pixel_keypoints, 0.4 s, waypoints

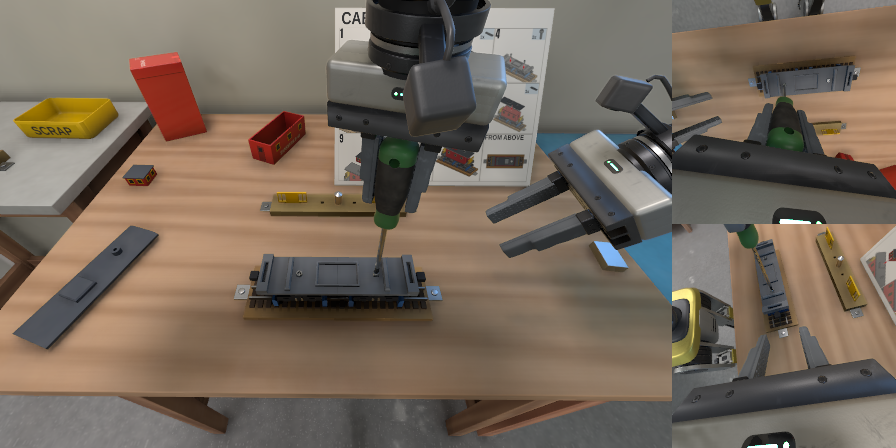R 201 6 337, -71 45 54, 5 -74 67, 43. L 54 -30 279, 1 66 76, -94 -24 22, 32. Base. Head 0 48. Camera 387, 0 -67 -74

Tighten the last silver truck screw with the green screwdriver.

R796423502 L578259521543438534564476485 B500500500
